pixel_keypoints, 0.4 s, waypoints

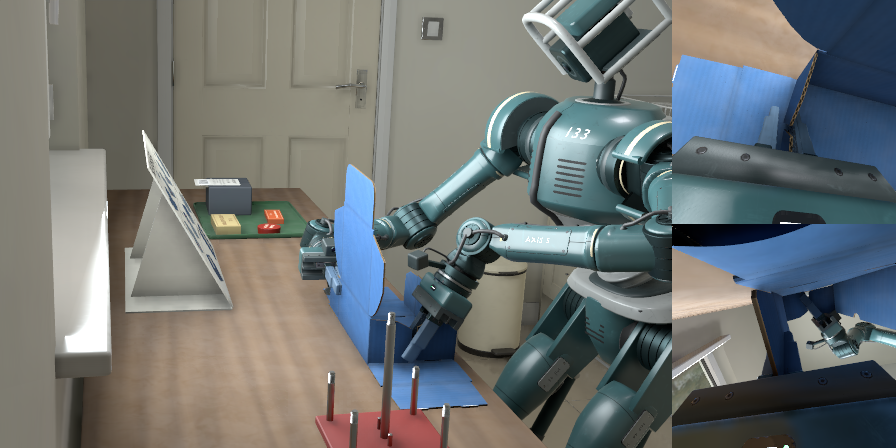R 10 112 1644, 21 40 -89, 97 0 23, 2. L 115 201 1466, -54 84 8, -24 -24 94, 16. Base. Camera 1376, 4 -97 -25

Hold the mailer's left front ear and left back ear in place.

R490558502498600503507600502 L605599499561690494565697504
